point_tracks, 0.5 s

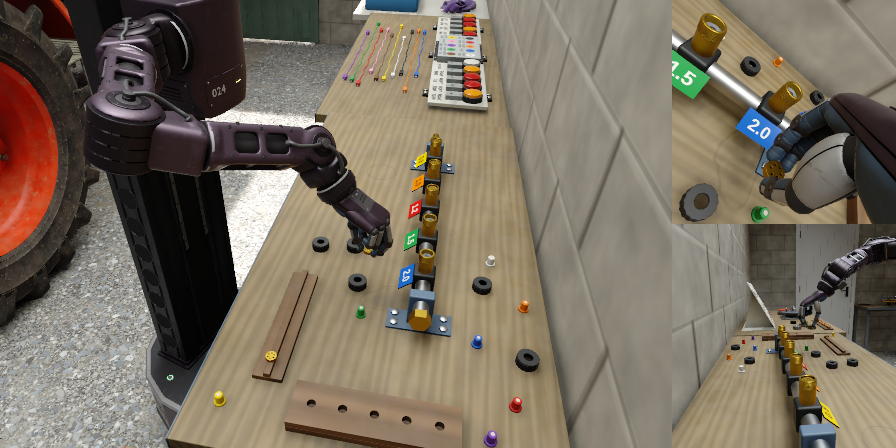R 55 39 856, -1 80 59, 95 19 -24, 12, tips 13 27 104, 20 51 105, 5 51 105, -8 35 50, -18 34 45. Base. Camera 1495, 0 -80 -60
0: (371.0, 186.3, 0.785)
1: (358.3, 244.4, 0.860)
2: (376.6, 248.1, 0.852)
3: (0.013, 0.027, 0.104)
4: (0.020, 0.051, 0.105)
5: (0.005, 0.051, 0.105)
6: (-0.008, 0.035, 0.050)
7: (-0.018, 0.034, 0.045)
base: (0.000, 0.000, 0.000)

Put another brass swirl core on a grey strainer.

0: (428.0, 141.8, 0.821)
1: (414.5, 201.8, 0.894)
2: (425.7, 203.8, 0.890)
3: (0.013, 0.032, 0.104)
4: (0.020, 0.049, 0.105)
5: (0.005, 0.047, 0.104)
7: (-0.018, 0.034, 0.046)
